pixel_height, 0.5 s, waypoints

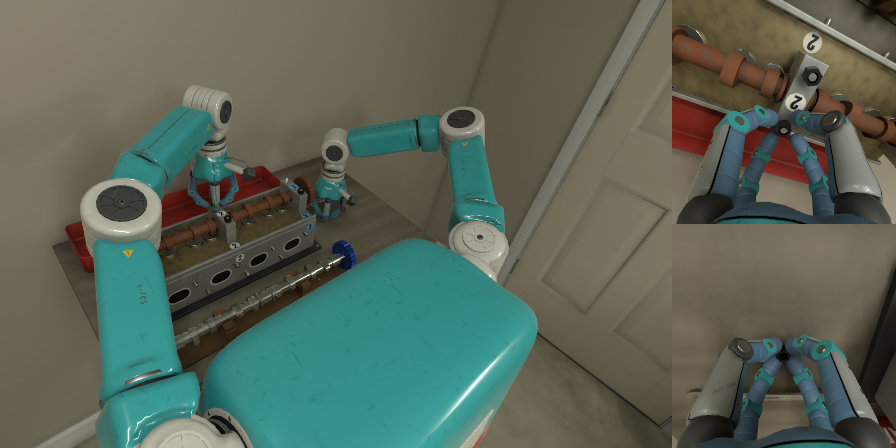R 63 720 896, 0 100 0, -99 0 13, 11, tips 0 -12 123, 11 0 123, 0 12 123, -12 0 123. L -189 567 713, -1 100 0, 32 0 -95, 22, tips 0 17 124, 17 0 123, 0 -18 123, -18 0 123. Base. Camera 732, 8 64 76, 99 -12 0

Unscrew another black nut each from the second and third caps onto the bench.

R327207037500501500511t500495500i505500500m500506500r495500499 L214202163500494500478t500494500i495500500m500510500r507500500 B500500500
